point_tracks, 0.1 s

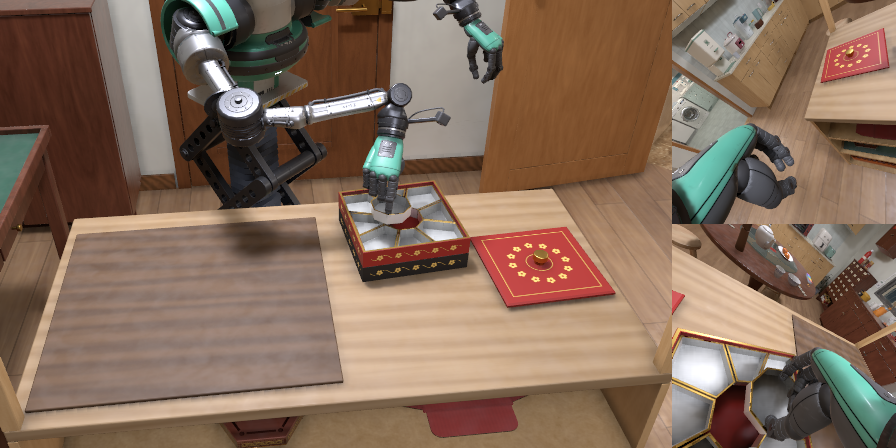R 114 -48 1501, 0 82 57, -28 55 -79, 27, tips 16 14 125, 21 78 127, 5 34 99, -10 40 66, -21 39 59. L 372 -380 1795, 1 81 59, -78 -36 51, 13, tips 15 -33 124, 24 -60 125, 7 -61 125, -10 -40 66, -22 -39 60. Base. Camera 965, 0 -81 -59
0: (391.1, 151.7, 1.432)
1: (390.6, 195.1, 1.519)
2: (385.8, 206.6, 1.482)
3: (0.016, 0.014, 0.125)
4: (0.021, 0.078, 0.127)
5: (0.005, 0.034, 0.099)
6: (-0.010, 0.040, 0.066)
7: (-0.021, 0.039, 0.059)
10: (485.7, 29.4, 1.724)
11: (474.6, 73.2, 1.803)
12: (485.9, 76.4, 1.787)
13: (0.015, -0.033, 0.124)
14: (0.024, -0.060, 0.125)
15: (0.007, -0.061, 0.125)
16: (-0.010, -0.040, 0.066)
17: (-0.022, -0.039, 0.060)
base: (0.000, 0.000, 0.000)

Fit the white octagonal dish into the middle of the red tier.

0: (401.8, 149.4, 1.446)
1: (402.6, 188.6, 1.547)
2: (395.2, 208.2, 1.483)
3: (0.014, -0.009, 0.122)
4: (0.022, 0.099, 0.125)
5: (0.005, 0.034, 0.100)
10: (485.5, 29.2, 1.724)
11: (474.4, 73.0, 1.803)
12: (485.6, 76.2, 1.787)
15: (0.006, -0.061, 0.125)
17: (-0.021, -0.039, 0.060)
